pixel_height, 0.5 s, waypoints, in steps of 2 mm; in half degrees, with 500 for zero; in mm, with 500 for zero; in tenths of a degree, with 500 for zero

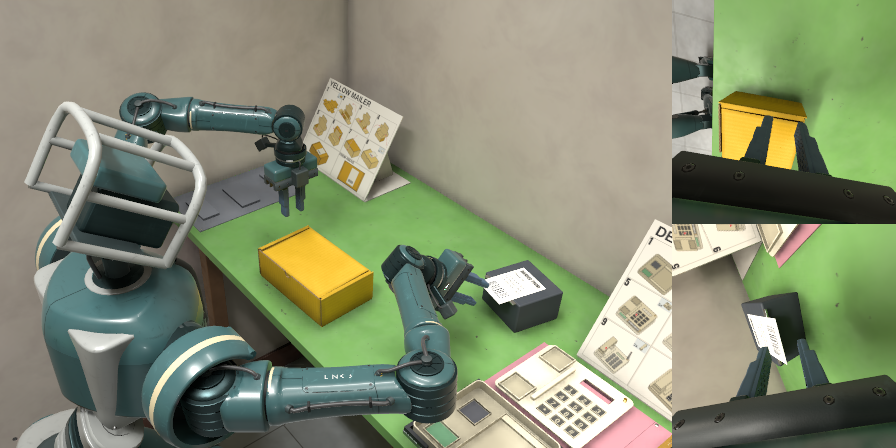R 275 901 1056, 75 57 33, -52 82 -23, 34. L -100 858 1296, 0 100 -1, 80 1 60, 28. Base. Camera 1816, 0 57 82, 100 0 0

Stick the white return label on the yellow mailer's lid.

R489287453500500500500 L292207478 B500500500
